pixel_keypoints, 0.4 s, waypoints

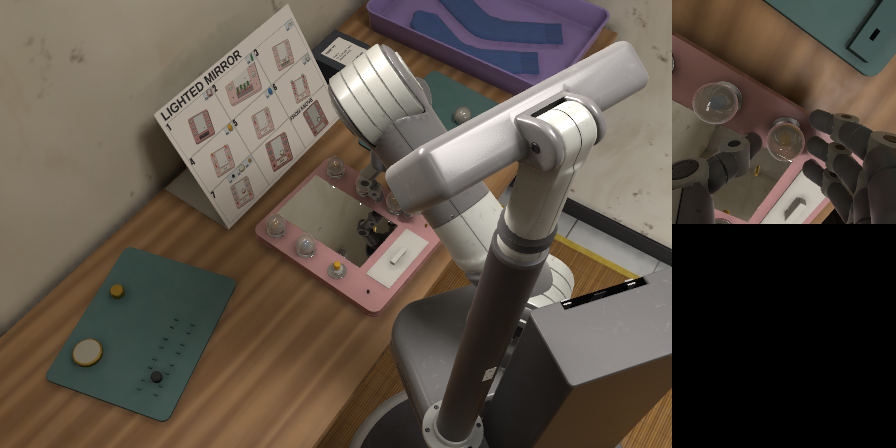R 127 -59 1520, 1 58 81, 98 13 -11, 46, tips 0 -35 176, 30 34 178, 0 34 178, -30 33 178. Base. Camera 1270, 0 -58 -81

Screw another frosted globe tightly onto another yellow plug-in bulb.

R562404499547473488570444511t500499500i500500500m500500500r500500500 B500500500
